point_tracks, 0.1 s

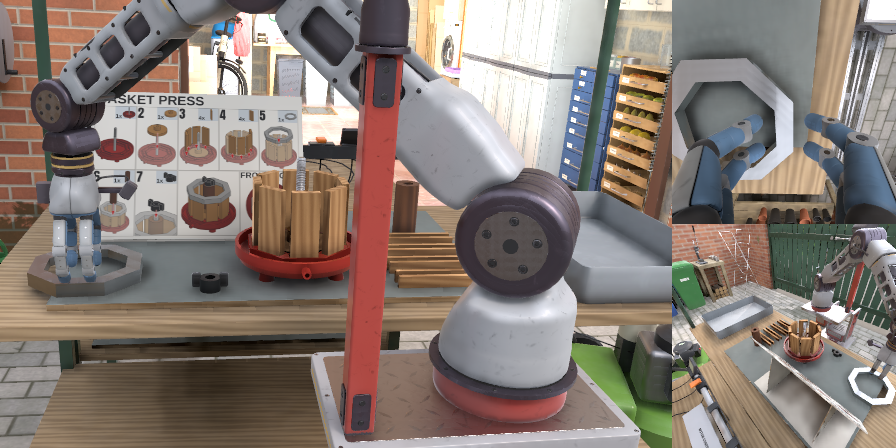R -399 65 1065, -5 95 31, 20 31 -93, 46, tips 19 -31 147, 18 31 147, -18 31 147, -18 -31 146. Base. Camera 472, 5 -95 -31
0: (73.9, 190.3, 1.028)
1: (82.2, 257.0, 1.096)
2: (76.2, 272.5, 1.035)
3: (0.019, -0.031, 0.147)
4: (0.018, 0.031, 0.147)
5: (-0.018, 0.031, 0.147)
6: (-0.018, -0.031, 0.146)
base: (0.000, 0.000, 0.000)

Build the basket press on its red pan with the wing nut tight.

0: (73.9, 190.7, 1.029)
1: (81.8, 257.3, 1.097)
2: (75.7, 272.9, 1.035)
4: (0.018, 0.031, 0.146)
6: (-0.018, -0.031, 0.147)
